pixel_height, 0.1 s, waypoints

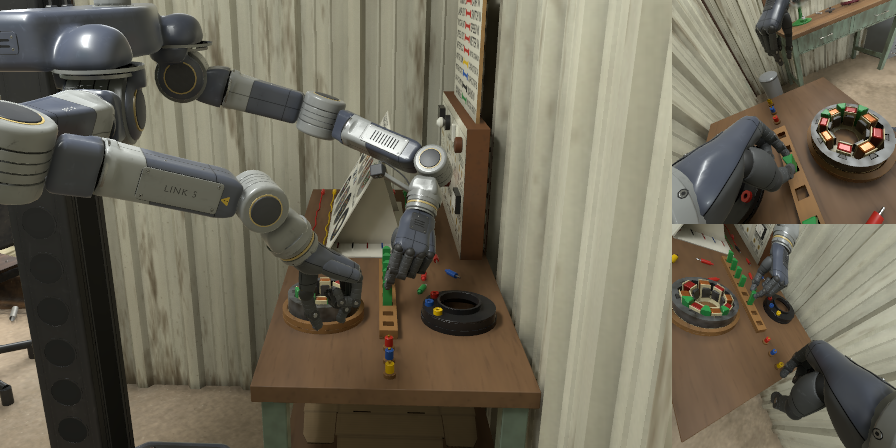R -15 465 903, 0 100 0, 85 0 53, 13, tips 15 27 124, 15 67 126, 6 43 74, -10 40 66, -21 39 60. L 94 516 1153, -34 94 2, 5 0 100, 3, tips 15 -33 124, 16 -59 126, 7 -44 68, -10 -40 60, -21 -40 54. Base. Camera 583, 0 33 94, 100 1 0

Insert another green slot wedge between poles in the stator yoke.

R328317119500500500499t500500500i500499500m500499498r500500500l500500500 L383255115500467500498t501491498i501509497m500500497r500499497l500499498 B500500500
